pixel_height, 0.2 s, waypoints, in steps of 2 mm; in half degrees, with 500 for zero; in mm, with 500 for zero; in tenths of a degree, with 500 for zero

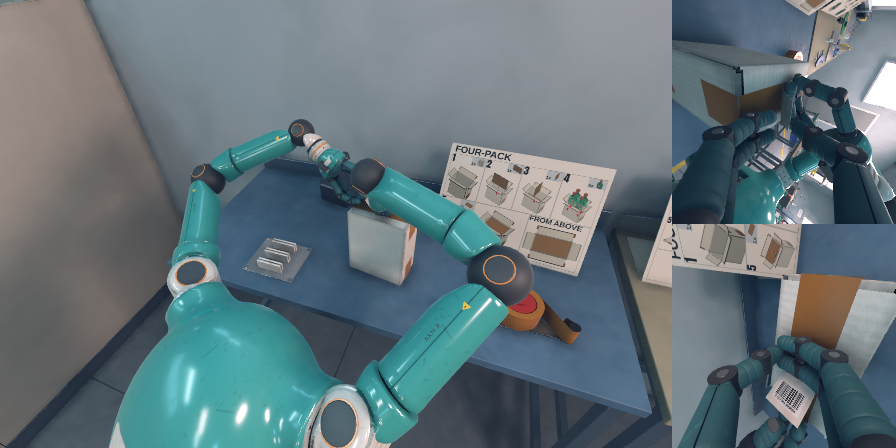R 108 546 728, 28 74 61, -21 67 -71, 0, tips 0 -9 144, 12 1 145, -12 -1 143. L 38 523 738, 66 50 -56, 50 -85 -18, 16, tips 0 17 145, 12 -16 146, -12 -16 146. Base. Camera 1624, -4 64 76, 100 5 0

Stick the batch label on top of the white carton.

R388203536500500500500t500501500i500501501m500508503 L351188557503488504532t500517500i500483500m500483500 B500500500
